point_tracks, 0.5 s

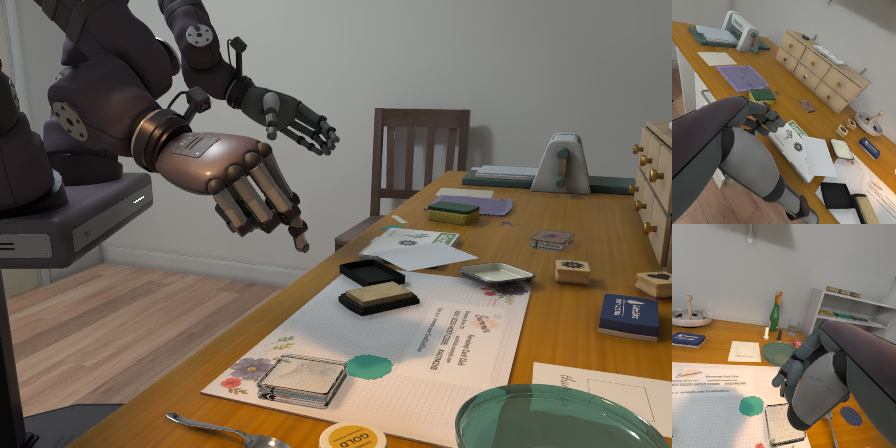R -43 15 612, 57 77 28, 63 -20 -75, 0, tips 22 46 89, 15 45 144, 7 35 80, -9 32 70, -22 31 63. L -59 -156 1082, 47 69 -56, -78 3 -62, 114, tips 15 24 137, 21 -109 141, 4 -109 141, -13 -110 136, -28 -111 118. Camera 307, -1 -97 -24
0: (218.9, 142.5, 0.578)
1: (287.5, 239.4, 0.619)
2: (298.9, 235.9, 0.604)
3: (0.022, 0.046, 0.089)
4: (0.015, 0.045, 0.144)
5: (0.007, 0.035, 0.080)
6: (-0.009, 0.032, 0.070)
7: (-0.022, 0.031, 0.063)
10: (274.6, 98.1, 1.149)
11: (270.4, 133.8, 1.040)
12: (331.3, 138.6, 1.124)
13: (0.015, 0.024, 0.137)
14: (0.021, -0.109, 0.141)
15: (0.004, -0.109, 0.141)
16: (-0.013, -0.110, 0.136)
17: (-0.028, -0.111, 0.118)

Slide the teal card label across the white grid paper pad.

0: (266.0, 208.4, 0.612)
1: (331.7, 303.9, 0.627)
2: (345.3, 295.6, 0.617)
3: (0.022, 0.046, 0.088)
4: (0.015, 0.046, 0.145)
10: (274.6, 98.2, 1.149)
11: (270.4, 133.8, 1.040)
12: (331.4, 138.6, 1.124)
